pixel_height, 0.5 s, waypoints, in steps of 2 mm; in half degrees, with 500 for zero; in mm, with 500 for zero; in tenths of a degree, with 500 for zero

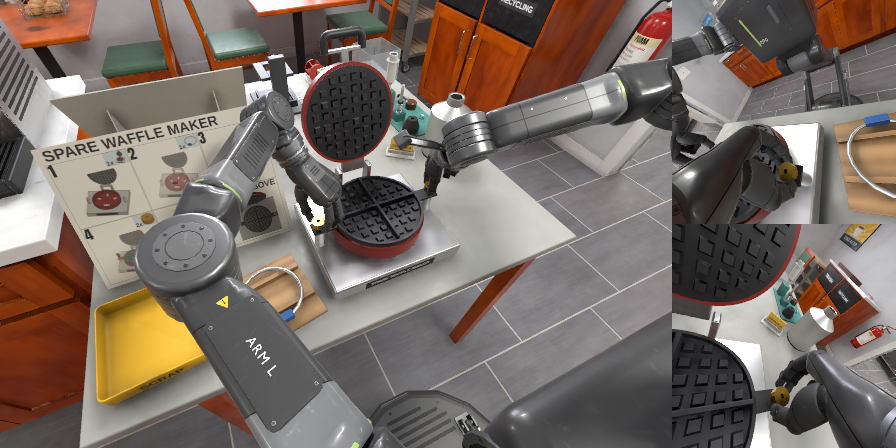R 219 493 526, 0 100 0, 21 0 98, 21, tips 16 29 124, 24 64 125, 6 64 125, -10 40 64, -21 39 58. L -36 493 418, -1 100 0, -87 -1 49, 21, tips 14 -29 124, 24 -65 125, 6 -65 125, -10 -40 65, -21 -39 59. Base. Camera 1394, 0 77 64, 100 0 0

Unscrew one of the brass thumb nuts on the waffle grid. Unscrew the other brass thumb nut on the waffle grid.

R430184451500380500484t501517495i499490497m499491497r500500495l501500496 L317220451501379500483t503484496i499507498m499508497r500500495l501500495 B500500500
